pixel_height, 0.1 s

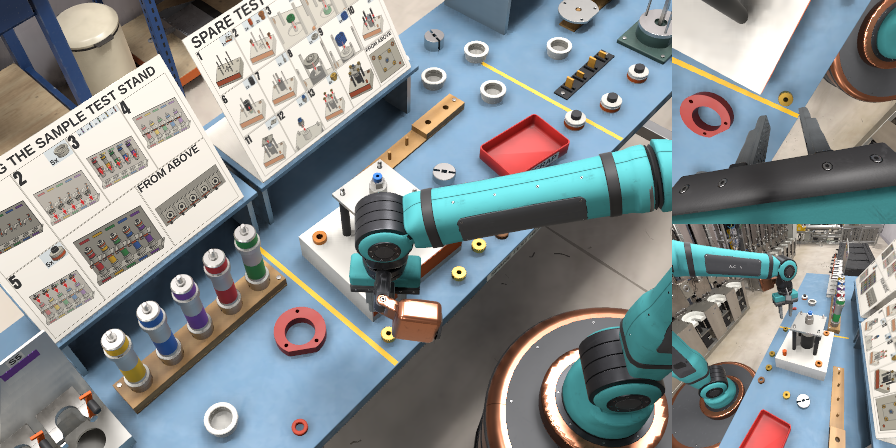R 4 1104 646, 0 100 0, 100 0 -10, 38. Camera 1216, -6 80 60, 100 7 0

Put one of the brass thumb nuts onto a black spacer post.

R387322056499497500500
